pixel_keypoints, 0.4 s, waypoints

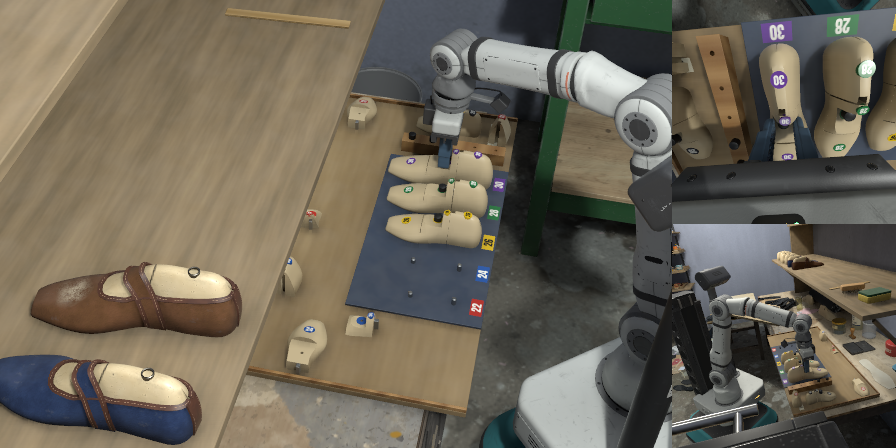R 200 -124 1883, -1 72 70, -23 68 -70, 21. Base. Camera 1293, 0 -72 -70

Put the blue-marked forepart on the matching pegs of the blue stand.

R603316476600385477595407477
